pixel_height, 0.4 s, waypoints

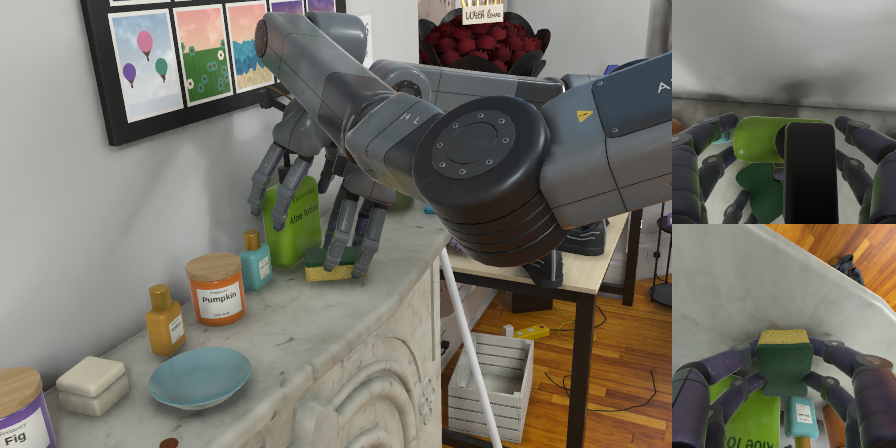R -15 390 901, -36 93 -1, 3 0 -100, 45, tips 22 -32 176, 22 33 176, -22 32 176, -22 -32 176. L -94 304 959, -32 89 32, 49 -14 86, 112, tips 22 69 176, 22 -63 176, -22 -66 176, -22 65 176. Camera 417, -2 35 94, 100 7 0

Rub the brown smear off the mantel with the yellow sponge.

R356245026500500500485t500503500i500496500m500496499r500505499 L290194113500500500485t500494500i500512500m500514501r500486501
